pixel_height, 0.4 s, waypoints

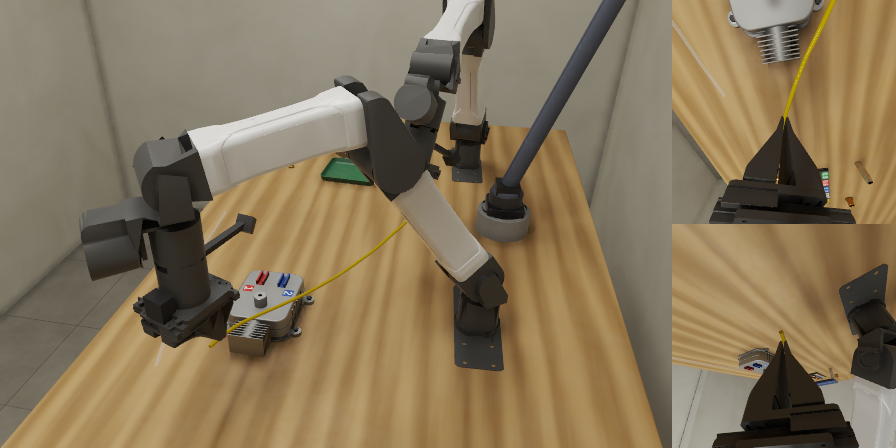R 120 502 888, -26 88 -39, 83 0 -55, 3. L -156 506 589, -1 100 2, 84 2 -54, 3. Camera 605, -1 51 86, 100 1 0

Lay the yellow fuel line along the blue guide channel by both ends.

R374194119498490500497 L223323112501478499497
